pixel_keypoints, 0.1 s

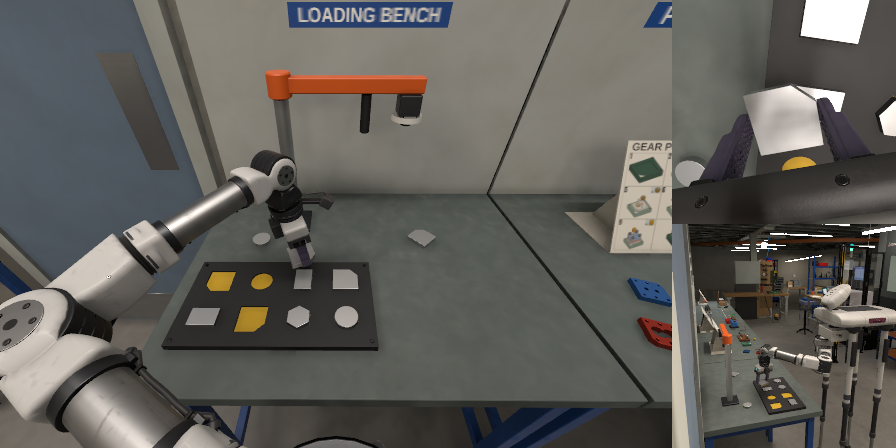R -81 65 645, 15 72 67, 35 60 -72, 59. Base. Head 0 39. Camera 1399, 0 -78 -63

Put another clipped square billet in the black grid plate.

R430504446445545448448579452 E501499
